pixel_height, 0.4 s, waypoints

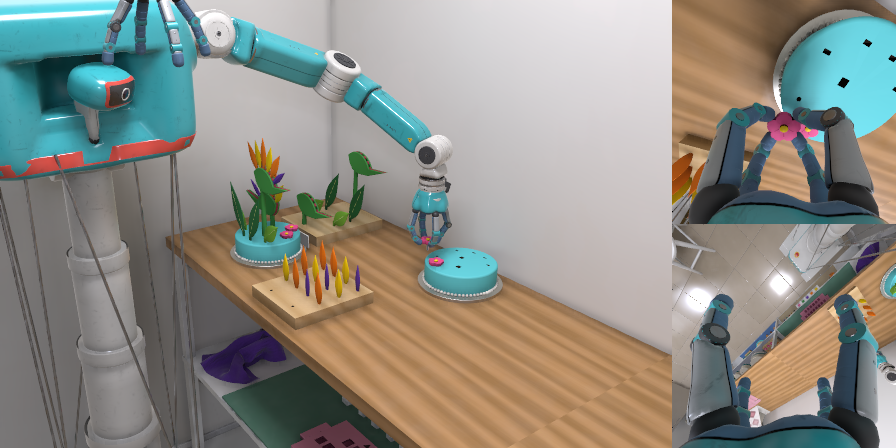R -257 134 1006, 0 100 0, 82 0 57, 126, tips 0 -73 123, 72 0 123, 0 72 123, -72 0 123. L 215 634 1490, -2 100 -1, 97 2 24, 29, tips 0 22 123, 22 0 123, 0 -20 123, -20 0 123. Base. Camera 738, 0 37 93, 100 1 0

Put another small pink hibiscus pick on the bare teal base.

R157052604t500500500m500500500 L436240096500474500485t500488495i484500493m500517492r514500494 B500500500
